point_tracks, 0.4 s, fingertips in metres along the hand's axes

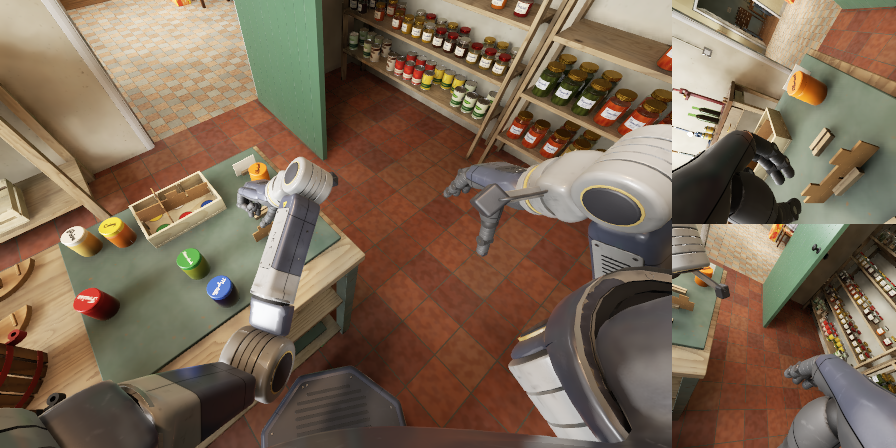R 215 -10 465, 0 56 83, -18 -81 55, 96, tips 15 -12 123, 21 106 124, 4 106 125, -13 107 122, -28 104 102. L -183 -16 674, -36 67 64, 62 69 -38, 22, tips 15 -28 125, 23 -65 125, 6 -66 126, -10 -40 66, -21 -39 60. Base. Camera 1429, 0 -56 -83
0: (500.6, 163.2, 0.366)
1: (481.7, 247.1, 0.433)
2: (450.9, 190.4, 0.497)
3 thumb: (0.015, -0.012, 0.123)
4 index: (0.021, 0.106, 0.124)
5 middle: (0.004, 0.106, 0.125)
6 ring: (-0.013, 0.107, 0.122)
7 little: (-0.028, 0.104, 0.102)
10: (268.9, 177.2, 0.597)
11: (262.9, 222.3, 0.666)
12: (253.9, 210.3, 0.682)
13 thumb: (0.015, -0.028, 0.125)
14 index: (0.023, -0.065, 0.125)
15 middle: (0.006, -0.066, 0.126)
16 ring: (-0.010, -0.040, 0.066)
17 little: (-0.021, -0.039, 0.060)
base: (0.000, 0.000, 0.000)

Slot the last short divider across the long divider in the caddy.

0: (500.6, 163.2, 0.366)
1: (481.7, 247.0, 0.433)
2: (451.0, 190.4, 0.498)
10: (272.3, 187.7, 0.626)
11: (266.1, 229.9, 0.695)
12: (257.4, 218.1, 0.711)
16 ring: (-0.010, -0.040, 0.065)
base: (0.000, 0.000, -0.001)
